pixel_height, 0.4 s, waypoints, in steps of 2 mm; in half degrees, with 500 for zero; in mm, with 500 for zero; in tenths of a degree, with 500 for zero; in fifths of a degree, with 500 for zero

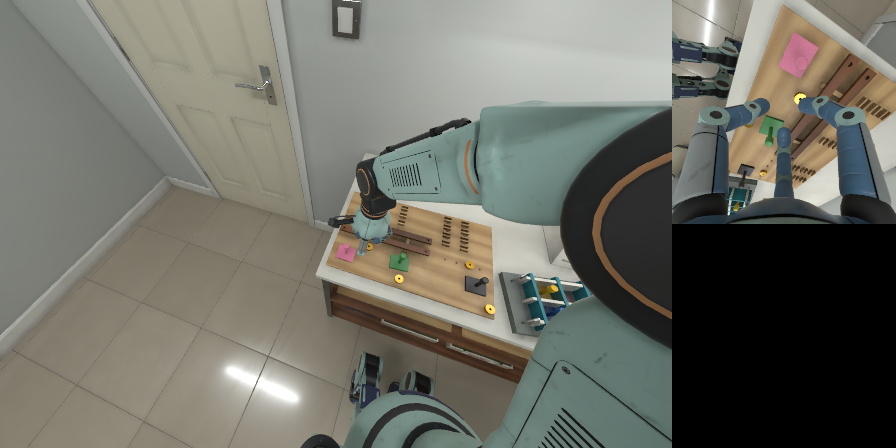R 84 548 292, 1 100 0, 37 0 93, 39, tips 0 -27 146, 24 14 147, -24 14 147. Base. Head 19 58. Camera 1473, 0 84 54, 100 0 0

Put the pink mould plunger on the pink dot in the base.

R347240448501501501501t500499500i500500500m499500500 B500500500
